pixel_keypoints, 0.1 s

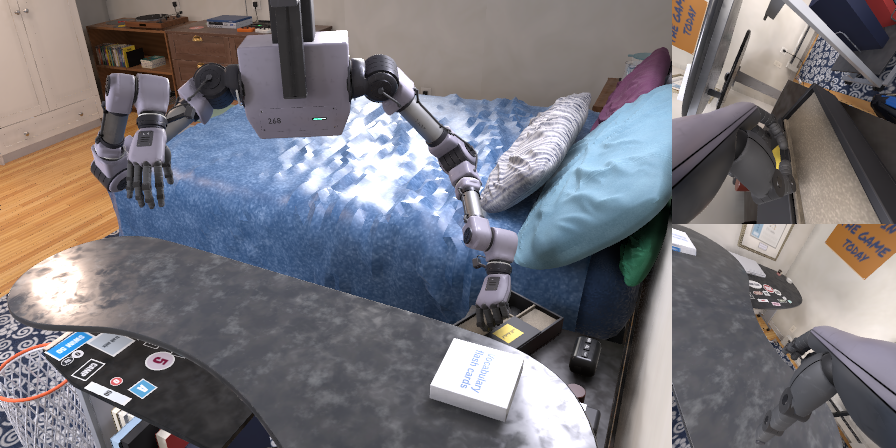R -388 -75 1303, 6 88 48, -1 48 -88, 96, tips 15 -12 123, 26 105 124, 5 106 125, -16 106 122, -40 102 103. L 408 268 1484, 29 94 16, 65 -31 69, 7, tips 15 -30 108, 22 -59 109, 5 -44 68, -12 -41 60, -27 -39 54. Base. Camera 1621, -5 -88 -48

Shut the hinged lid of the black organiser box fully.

R317373500 L646592503659654501655659505t501497499i500504499m500500500r500500499l500500500 B500500500
